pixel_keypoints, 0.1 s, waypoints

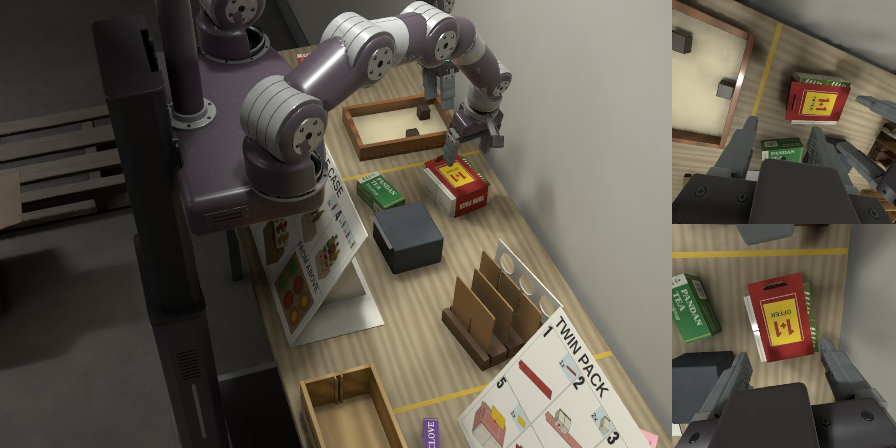R 280 -154 1800, -8 58 81, 89 -32 31, 80. L 227 -277 1858, 10 83 55, 43 46 -78, 60. Base. Camera 1316, 0 -70 -71

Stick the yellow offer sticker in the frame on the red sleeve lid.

done
